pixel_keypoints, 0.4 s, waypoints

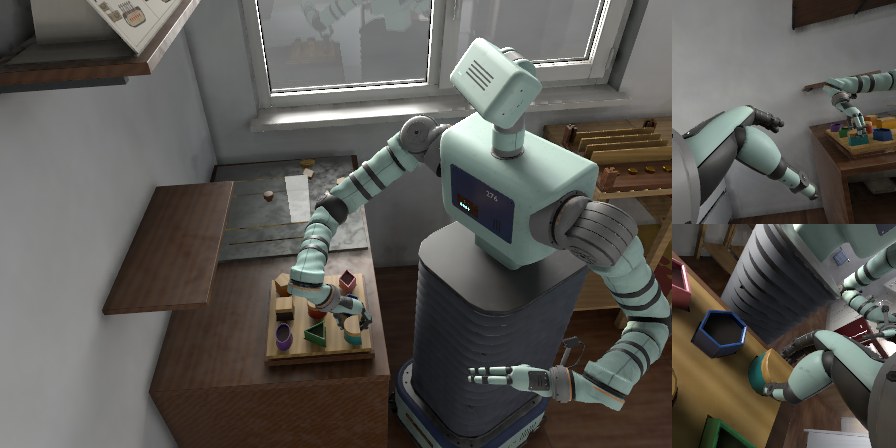R 39 251 1170, 5 78 62, 100 -7 -1, 32, tips 13 17 104, 19 61 105, 5 62 104. L 304 299 942, -59 20 78, 81 17 56, 81, tips 13 10 103, 18 -89 104, 3 -90 105. Base. Camera 1005, -6 -77 -63

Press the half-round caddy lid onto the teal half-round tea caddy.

R512600500502650500526648500t500498500i500503500m500502500 L706726500665721500634722500 B500500500
